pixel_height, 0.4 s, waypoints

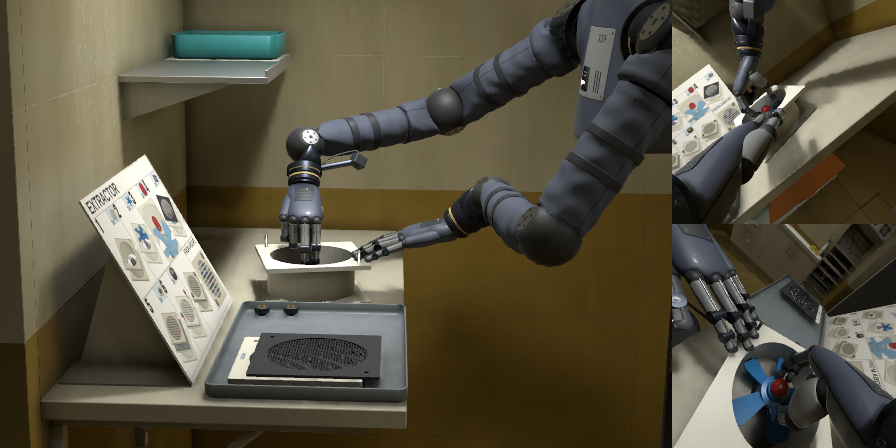R -43 500 1989, -1 100 0, -1 0 -100, 37, tips 15 21 124, 24 73 126, 6 73 125, -10 40 66, -22 39 60. L 138 527 1960, -20 97 15, 95 23 -21, 30, tips 56 -104 74, 26 -143 97, 4 -154 102, -18 -145 97, -40 -123 85. Camera 563, 0 21 98, 100 -1 0

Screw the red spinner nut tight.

R308258062499449500501t500500500i500499500m500501500r500500499l500500499 L410283027499500494485i500500500m500513512r500507507l500500500
